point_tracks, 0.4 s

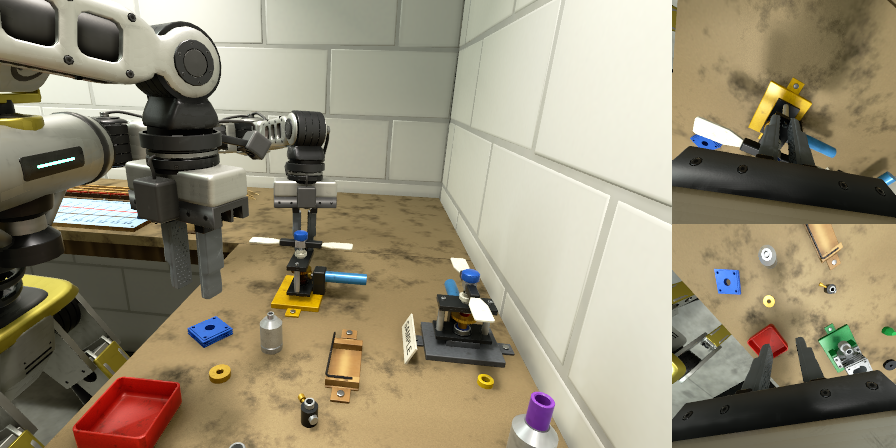R -146 58 397, -3 94 33, 89 18 -43, 32. L -60 37 712, -4 97 24, 99 0 16, 13. Base. Camera 1210, 3 -94 -33
0: (183.6, 164.3, 0.357)
1: (177.4, 272.8, 0.408)
2: (213.8, 284.8, 0.386)
10: (304.1, 179.0, 0.683)
11: (311.5, 242.8, 0.715)
12: (294.2, 243.0, 0.710)
base: (0.000, 0.000, 0.000)

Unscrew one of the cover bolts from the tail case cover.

0: (184.9, 164.4, 0.358)
1: (178.4, 272.8, 0.408)
2: (214.9, 284.8, 0.386)
10: (305.2, 181.0, 0.685)
11: (310.0, 246.6, 0.704)
12: (297.7, 242.9, 0.724)
